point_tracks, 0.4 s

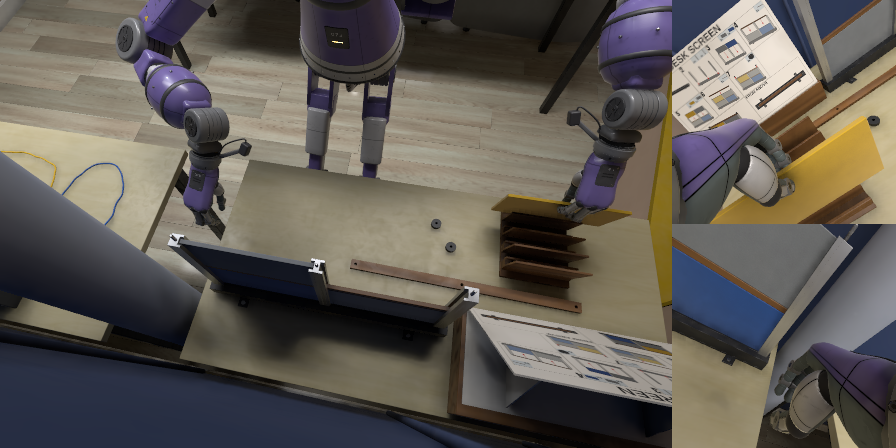R -283 -27 900, 4 41 91, -40 84 -37, 19, tips 15 30 124, 24 64 125, 7 64 125, -9 40 66. L 496 -41 810, 7 32 95, 19 -93 30, 2, tips 16 -40 123, 24 -56 125, 7 -56 124, -9 -40 61. Base. Camera 1657, -4 -42 -91
0: (198.1, 186.5, 0.790)
1: (220.8, 205.0, 0.907)
2: (212.4, 218.6, 0.892)
3: (0.015, 0.030, 0.124)
4: (0.024, 0.064, 0.125)
5: (0.007, 0.064, 0.125)
6: (-0.009, 0.040, 0.066)
10: (598.9, 180.1, 0.696)
11: (565.7, 199.3, 0.813)
12: (565.6, 208.5, 0.807)
13: (0.016, -0.040, 0.123)
14: (0.024, -0.056, 0.125)
15: (0.007, -0.056, 0.124)
16: (-0.009, -0.040, 0.061)
base: (0.000, 0.000, 0.000)

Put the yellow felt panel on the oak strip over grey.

0: (198.1, 186.5, 0.790)
1: (220.8, 205.0, 0.907)
2: (212.4, 218.5, 0.892)
10: (608.4, 169.6, 0.615)
11: (569.5, 194.2, 0.731)
12: (569.6, 203.5, 0.725)
13: (0.017, -0.056, 0.116)
14: (0.022, -0.049, 0.122)
15: (0.006, -0.049, 0.120)
16: (-0.010, -0.041, 0.057)
